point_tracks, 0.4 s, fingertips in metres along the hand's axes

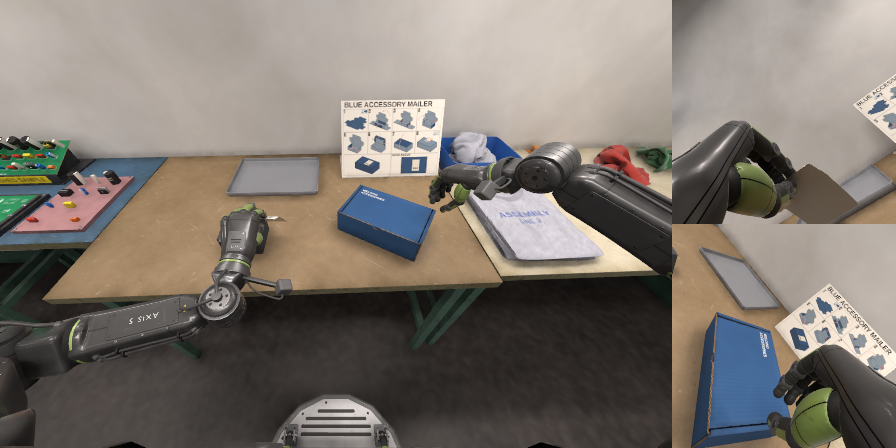R 258 -52 575, -8 57 82, -48 -74 46, 16, tips 15 32 124, 21 62 126, 4 62 125, -12 63 122, -27 66 109. L -183 -13 563, -1 -27 96, -1 96 27, 0, tips 15 -41 123, 21 -52 125, 4 -53 125, -12 -47 120, -27 -50 109. Base. Head 0 46. Camera 585, 0 -70 -72
0: (465.1, 165.0, 0.477)
1: (443.8, 207.3, 0.567)
2: (433.9, 197.3, 0.583)
3 thumb: (0.015, 0.032, 0.124)
4 index: (0.021, 0.062, 0.126)
5 middle: (0.004, 0.062, 0.125)
6 ring: (-0.012, 0.063, 0.122)
7 little: (-0.027, 0.066, 0.109)
10: (241.3, 233.5, 0.447)
11: (260.2, 221.8, 0.566)
12: (259.6, 213.9, 0.560)
13 thumb: (0.015, -0.041, 0.123)
14 index: (0.021, -0.052, 0.125)
15 middle: (0.004, -0.053, 0.125)
16 ring: (-0.012, -0.047, 0.120)
17 little: (-0.027, -0.050, 0.109)
base: (0.000, 0.000, 0.000)
head: (0.001, 0.805)

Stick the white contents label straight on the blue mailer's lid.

0: (463.1, 164.5, 0.483)
1: (442.5, 206.8, 0.572)
2: (432.5, 196.7, 0.589)
3 thumb: (0.015, 0.031, 0.124)
4 index: (0.021, 0.063, 0.125)
10: (242.1, 232.1, 0.453)
11: (260.7, 221.0, 0.571)
12: (260.1, 213.1, 0.566)
13 thumb: (0.016, -0.052, 0.119)
14 index: (0.020, -0.045, 0.122)
15 middle: (0.005, -0.049, 0.123)
base: (0.063, 0.001, -0.191)
